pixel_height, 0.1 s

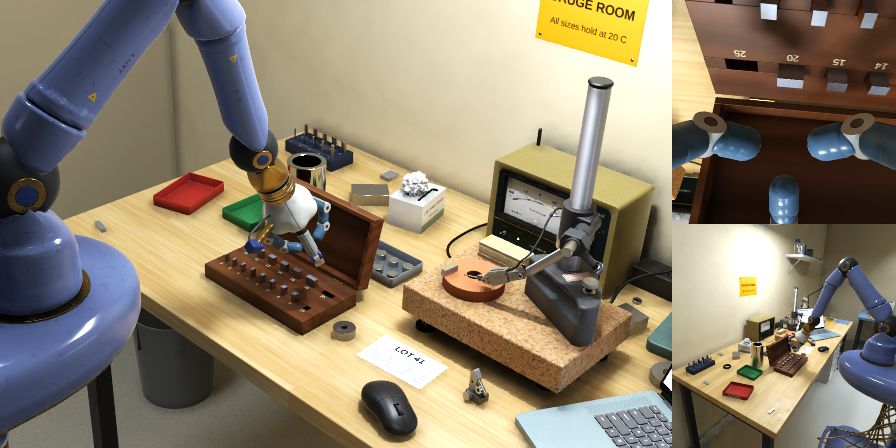R -14 841 1430, 36 88 31, -37 -17 91, 30, tips 0 -24 132, 20 12 133, -18 11 132. Base. Camera 942, 2 48 87, 100 -3 0

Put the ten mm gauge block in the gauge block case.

R306238120478499524499t500502501i499499500m500500501 B500500500
